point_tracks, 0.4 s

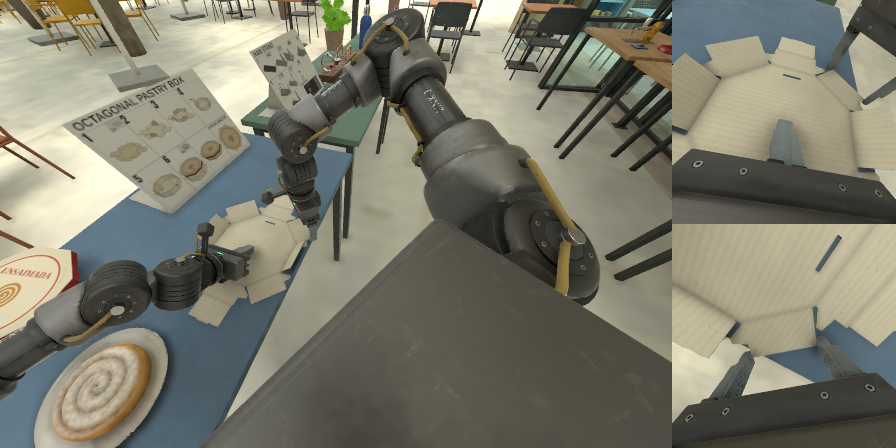R -87 3 667, 0 62 78, -45 -70 56, 87. L -237 70 608, 24 -18 95, 95 24 -20, 0. Base. Camera 1335, 0 -62 -78
0: (301.0, 195.1, 0.573)
1: (312.8, 237.3, 0.637)
2: (299.4, 212.0, 0.697)
10: (214.0, 264.6, 0.493)
11: (250.7, 249.7, 0.606)
12: (244.3, 247.7, 0.610)
base: (0.000, 0.000, 0.000)

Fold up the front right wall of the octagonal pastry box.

0: (300.3, 194.8, 0.575)
1: (311.8, 236.5, 0.640)
2: (299.2, 212.1, 0.698)
10: (214.5, 264.9, 0.497)
11: (250.9, 250.4, 0.610)
12: (244.5, 248.5, 0.614)
